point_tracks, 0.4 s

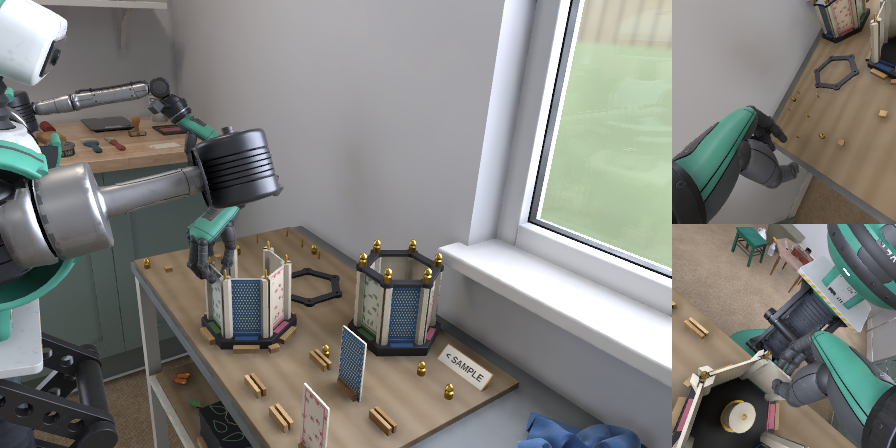R -228 95 1017, 3 93 36, -70 27 -66, 14, tips 16 33 124, 21 64 124, 3 61 124, -10 40 66, -21 39 59. L -335 -140 1353, -5 92 38, -100 -5 -2, 20, tips 15 -22 124, 15 -72 125, 6 -43 74, -9 -40 66, -22 -39 59. Base. Camera 637, 4 -92 -38
0: (209.6, 213.7, 0.974)
1: (223.8, 269.4, 1.028)
2: (209.0, 275.3, 1.006)
3: (0.016, 0.033, 0.124)
4: (0.021, 0.064, 0.124)
5: (0.003, 0.061, 0.124)
6: (-0.010, 0.040, 0.066)
7: (-0.021, 0.039, 0.059)
10: (201.9, 121.3, 1.307)
11: (196.3, 167.7, 1.352)
12: (211.9, 168.5, 1.353)
13: (0.015, -0.022, 0.124)
14: (0.015, -0.072, 0.125)
15: (0.006, -0.043, 0.074)
16: (-0.009, -0.040, 0.066)
17: (-0.022, -0.039, 0.059)
base: (0.000, 0.000, 0.000)

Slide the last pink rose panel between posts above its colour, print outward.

0: (209.7, 213.5, 0.974)
1: (226.0, 268.4, 1.031)
2: (206.8, 276.0, 1.002)
3: (0.015, 0.027, 0.125)
4: (0.023, 0.067, 0.125)
5: (0.005, 0.066, 0.126)
6: (-0.010, 0.040, 0.067)
10: (201.9, 121.3, 1.307)
11: (196.3, 167.7, 1.352)
12: (211.9, 168.4, 1.353)
13: (0.015, -0.023, 0.124)
14: (0.015, -0.071, 0.125)
17: (-0.021, -0.039, 0.059)
